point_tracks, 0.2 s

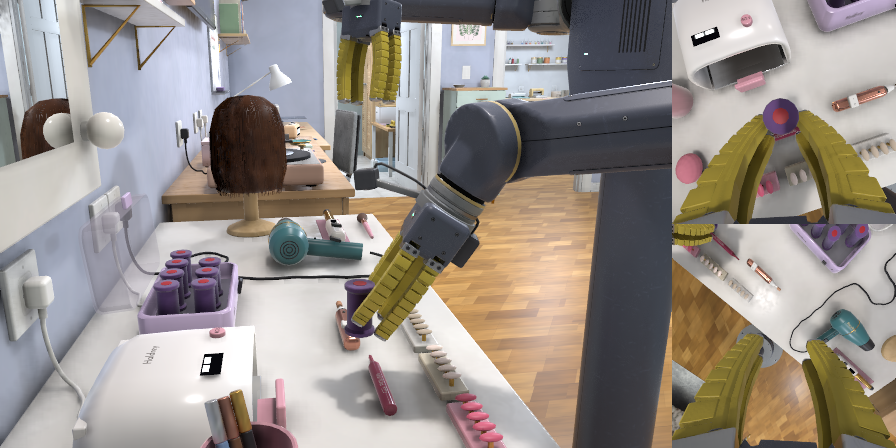R 50 -206 941, -6 99 10, -67 -12 74, 53. L 42 108 658, -52 81 27, 12 -25 96, 27. Camera 369, -1 -97 -25
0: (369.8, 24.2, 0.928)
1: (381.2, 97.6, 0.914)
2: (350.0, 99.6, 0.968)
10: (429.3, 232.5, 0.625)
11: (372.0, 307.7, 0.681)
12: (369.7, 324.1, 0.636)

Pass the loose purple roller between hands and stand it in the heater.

0: (370.5, 30.6, 0.921)
1: (382.2, 104.3, 0.905)
2: (348.6, 106.1, 0.954)
10: (427.9, 223.5, 0.628)
11: (374.7, 297.1, 0.689)
12: (367.1, 310.0, 0.652)
